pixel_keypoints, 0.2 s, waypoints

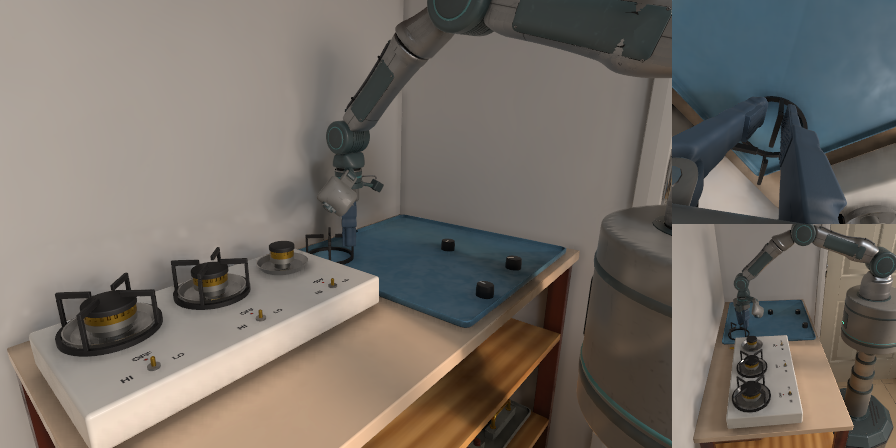R 32 40 1053, 2 96 29, 1 29 -96, 22. Base. Camera 387, -3 -96 -28

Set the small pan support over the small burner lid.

R511451500512521493512527508 B500500500
